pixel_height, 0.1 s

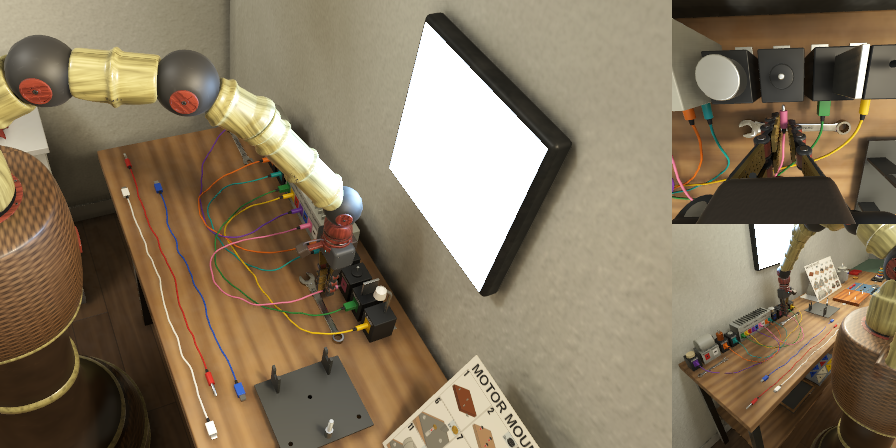R 131 1236 932, 0 100 0, 44 0 -90, 10. Base. Camera 1290, 9 73 67, 99 -12 0

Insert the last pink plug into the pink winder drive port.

R330285053500500500490
